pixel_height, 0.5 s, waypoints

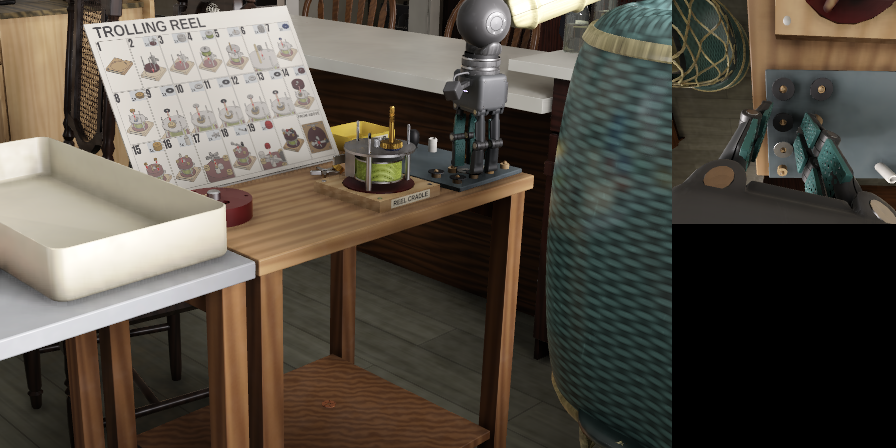R 239 431 1601, -1 100 0, -48 0 88, 40. Camera 473, 0 33 95, 100 -1 0

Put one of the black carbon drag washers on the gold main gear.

R473164030500500500500
